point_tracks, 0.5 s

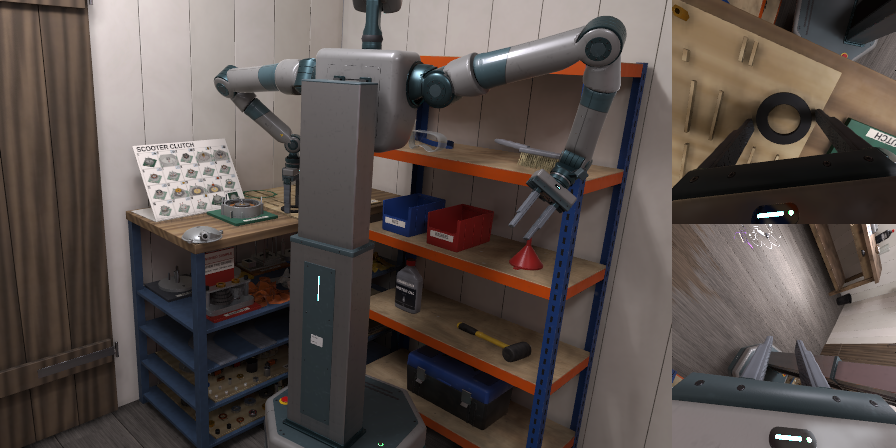R 506 15 1554, -64 75 -15, -76 -65 -2, 42. L -177 -71 2333, -4 96 27, -28 25 -92, 115. Base. Camera 1470, 4 -96 -28
0: (545.8, 195.8, 1.572)
1: (528.6, 235.9, 1.554)
2: (511.5, 221.1, 1.553)
10: (292.5, 176.9, 2.300)
11: (286.0, 209.4, 2.270)
12: (297.6, 202.0, 2.395)
base: (0.000, 0.000, 0.000)

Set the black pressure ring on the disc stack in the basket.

0: (545.9, 195.8, 1.572)
1: (528.7, 235.9, 1.554)
2: (511.5, 221.0, 1.553)
10: (292.5, 176.8, 2.299)
11: (287.1, 208.6, 2.282)
12: (296.6, 202.5, 2.384)
